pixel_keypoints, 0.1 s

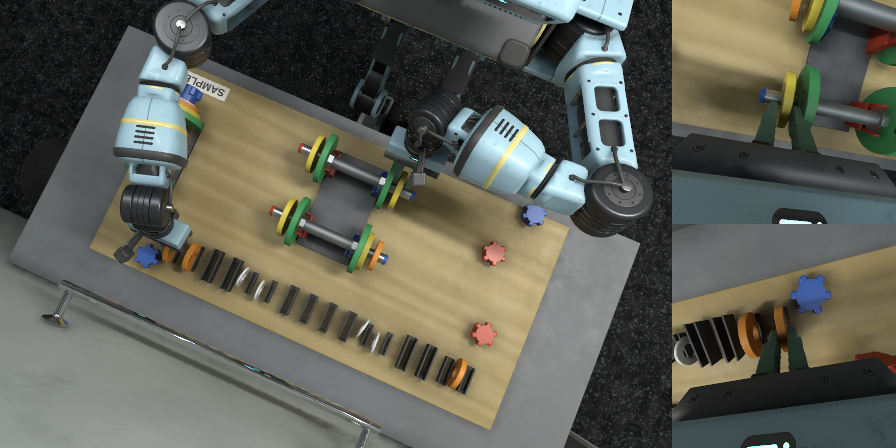R -355 43 1092, -10 36 93, -92 -40 5, 11. L 140 -93 1056, -14 44 88, -91 -40 6, 19. Base. Camera 1160, -1 -12 -99

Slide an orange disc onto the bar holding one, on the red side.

R321497492337531493329525492 L587376485560421487580434486 B500500500
